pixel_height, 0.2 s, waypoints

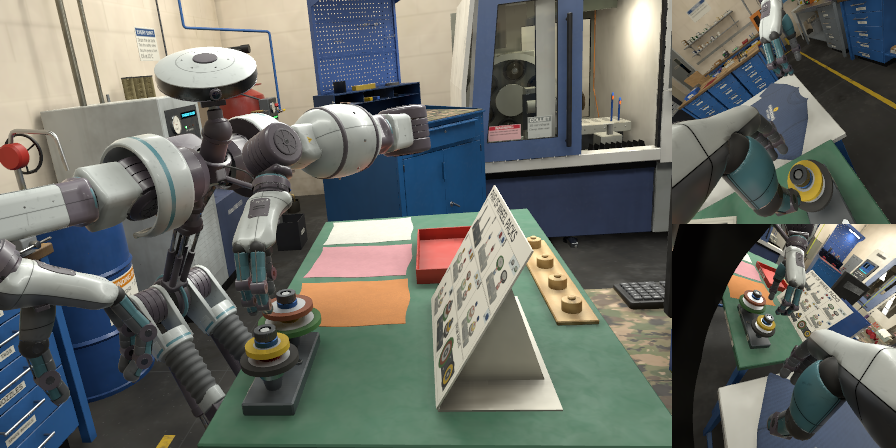R -330 322 581, 0 100 0, 80 1 60, 58, tips 21 18 154, 30 97 155, 6 97 155. L -162 350 844, 0 100 -1, 11 1 99, 58, tips 21 -19 153, 30 -97 154, 6 -97 155. Base. Camera 546, -3 28 96, 99 11 0

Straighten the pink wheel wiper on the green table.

R094373224500500500501t500500500i500500500m500500500 L276283202501492500500t500500500i500500500m500500500 B500500500
